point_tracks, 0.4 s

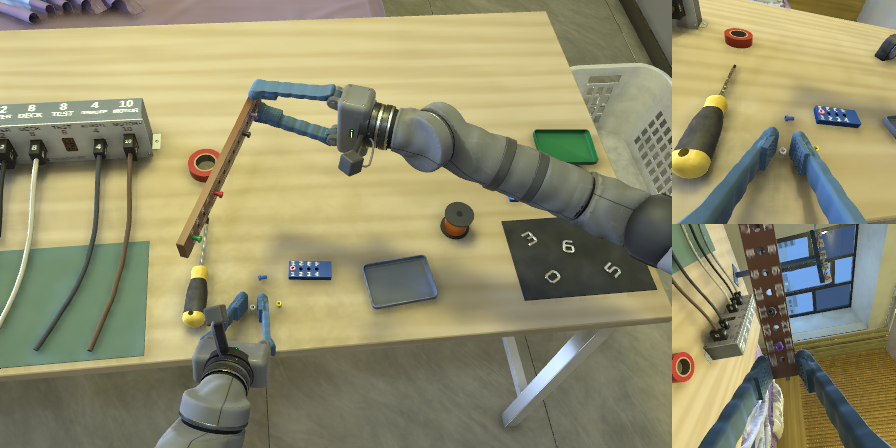R -106 -176 937, -96 -22 14, 1 -57 -82, 29. L -130 125 1004, 8 -46 89, 100 8 -5, 14. Camera 942, 5 -54 -84
0: (341.6, 117.6, 0.920)
1: (262.8, 112.9, 0.957)
2: (260.0, 88.6, 0.917)
10: (234.3, 353.2, 0.898)
11: (261.7, 304.8, 1.003)
12: (239.9, 303.1, 1.005)

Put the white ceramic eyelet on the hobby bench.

0: (352.6, 105.3, 0.901)
1: (279.1, 116.1, 0.958)
2: (272.5, 95.0, 0.935)
10: (234.5, 353.3, 0.898)
11: (261.8, 305.1, 1.003)
12: (240.0, 303.3, 1.005)
